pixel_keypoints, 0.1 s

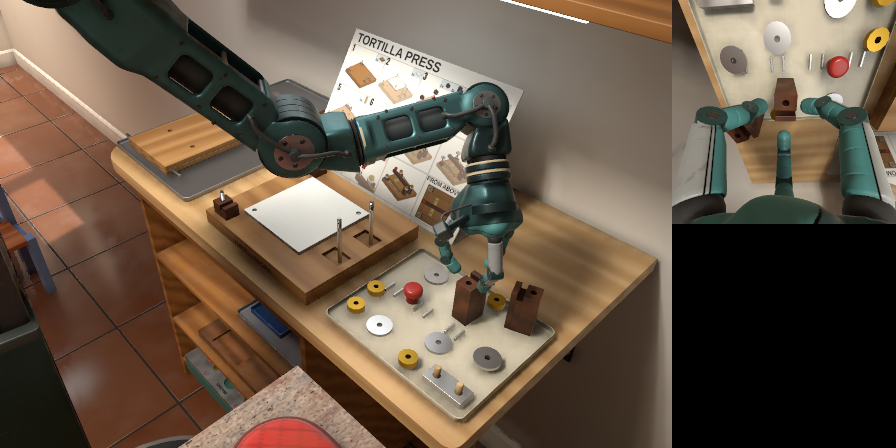R 214 69 920, 2 79 61, -15 -60 79, 46, tips 0 -31 152, 27 16 153, -27 16 152. Base. Camera 723, -1 -79 -61

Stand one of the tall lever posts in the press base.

R648477508646595505631549509t500500500i500500500m500500500 B500500500
